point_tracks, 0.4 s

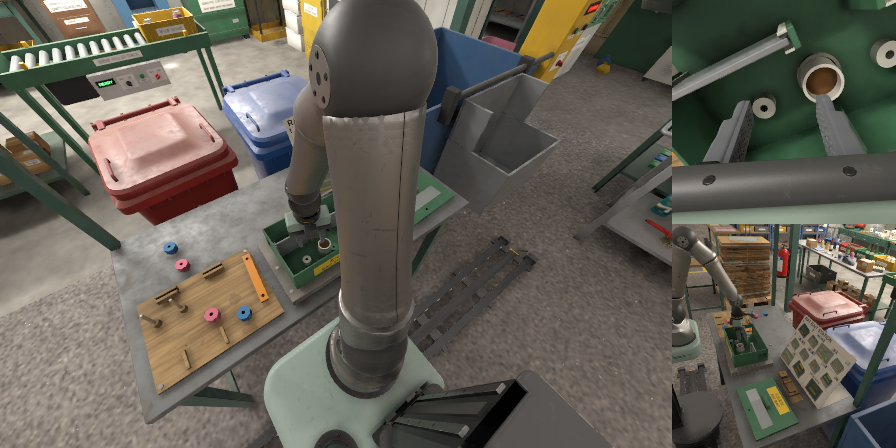R -72 46 733, 0 57 82, 96 -22 15, 52. Base. Camera 722, 0 -59 -80
0: (306.3, 214.3, 0.635)
1: (298.1, 241.8, 0.728)
2: (322.3, 236.2, 0.739)
base: (0.000, 0.000, 0.000)

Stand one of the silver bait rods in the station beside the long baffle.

0: (268.5, 220.4, 0.592)
1: (264.8, 249.2, 0.684)
2: (291.1, 243.0, 0.695)
